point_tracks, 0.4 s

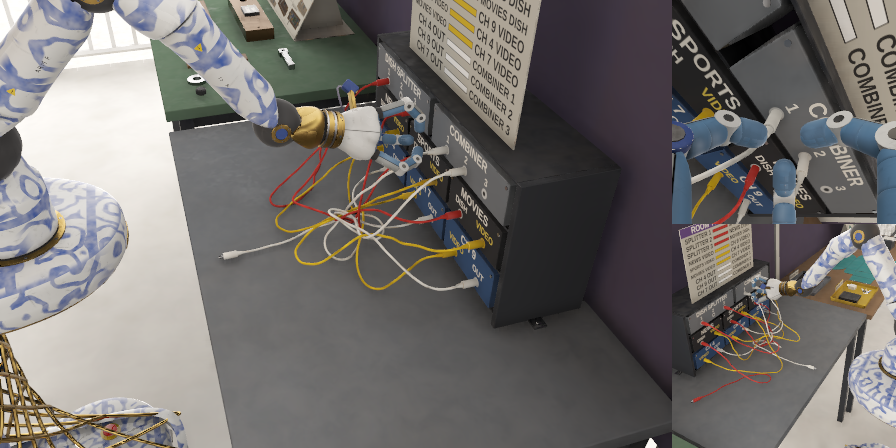R 140 -141 1116, 92 6 39, 38 8 -92, 28, tips 0 -22 133, 19 11 133, -19 11 133. Base. Camera 1628, -1 -80 -60
0: (353.1, 131.3, 1.069)
1: (410.8, 139.6, 1.138)
2: (425.2, 138.6, 1.093)
3: (0.000, -0.022, 0.133)
4: (0.019, 0.011, 0.133)
5: (-0.019, 0.011, 0.133)
base: (0.000, 0.000, 0.000)

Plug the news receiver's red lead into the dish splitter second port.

0: (329.9, 92.1, 1.095)
1: (379.0, 112.9, 1.179)
2: (396.1, 105.0, 1.139)
3: (0.000, -0.023, 0.133)
